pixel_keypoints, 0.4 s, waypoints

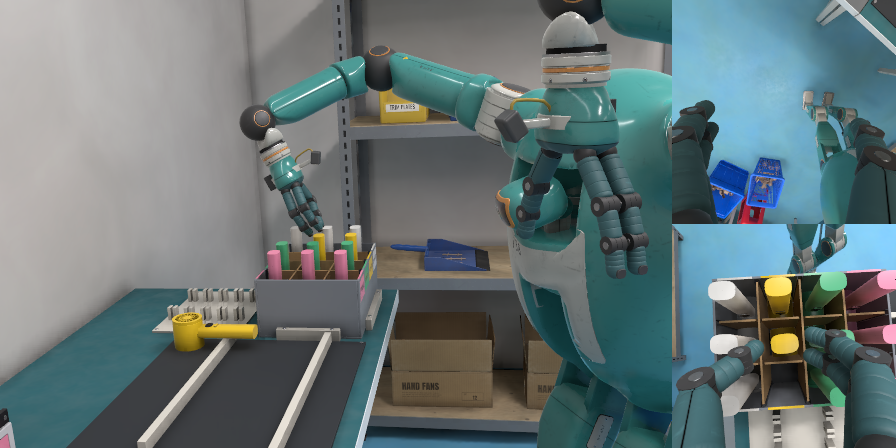R -42 0 1432, 49 87 9, -19 21 -96, 39, tips 0 -28 146, 12 28 147, -12 27 146. L 226 16 677, 5 97 23, -34 -20 92, 126, tips 0 75 145, 12 -74 147, -12 -74 147. Base. Camera 497, -5 -97 -23

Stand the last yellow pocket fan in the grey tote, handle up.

R445400448465484455459493458t500500500i500500500m500501501 L736336500 B501500500
